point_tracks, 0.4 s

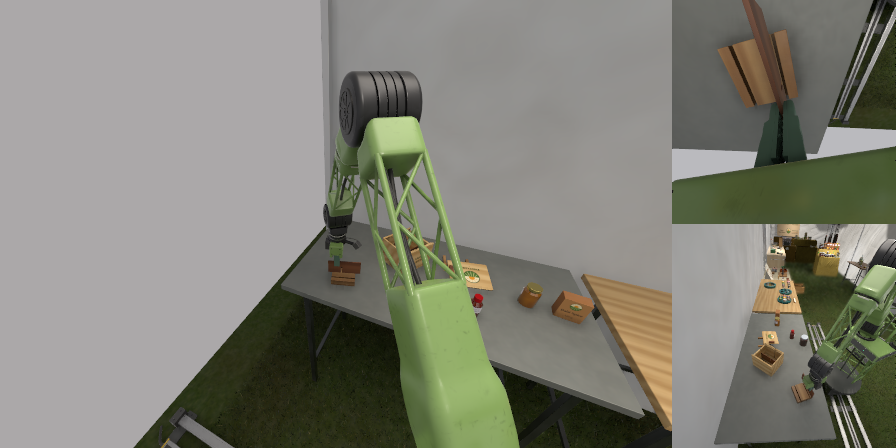R 4 171 1000, 0 84 54, -9 54 -84, 3. Base. Camera 775, 0 -84 -54
0: (336.2, 241.2, 0.935)
1: (336.3, 262.8, 1.009)
2: (335.8, 266.5, 0.990)
base: (0.000, 0.000, 0.000)

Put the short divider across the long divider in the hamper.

0: (353.2, 222.3, 0.910)
1: (350.5, 245.8, 0.984)
2: (352.3, 248.9, 0.968)
